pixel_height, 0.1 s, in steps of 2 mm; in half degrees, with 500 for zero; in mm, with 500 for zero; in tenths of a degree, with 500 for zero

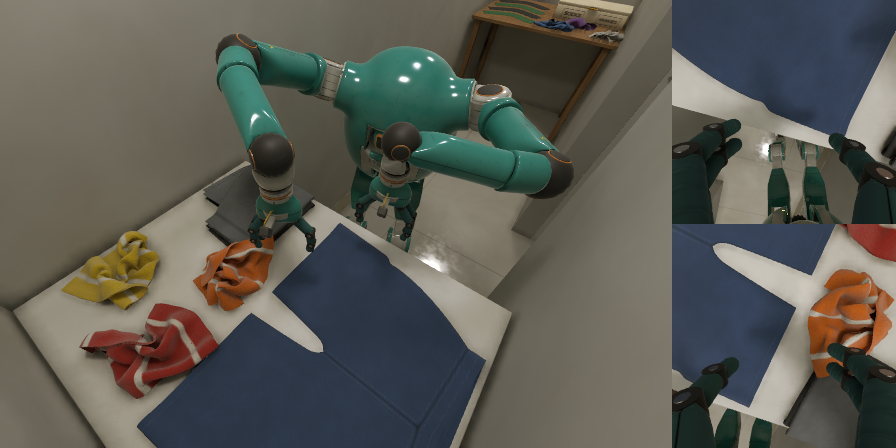R -105 547 412, -2 100 -2, -99 -2 16, 97, tips 0 -59 146, 12 55 147, -12 55 147. L 126 561 480, 0 100 0, -92 0 39, 96, tips 0 59 146, 12 -55 147, -12 -55 147. Base. Camera 1490, 2 76 65, 100 -2 0

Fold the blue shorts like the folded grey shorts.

R293238467501508499485t500506500i500488500m500488500 L389231463500506500485t500494500i500511500m500511500 B500500500
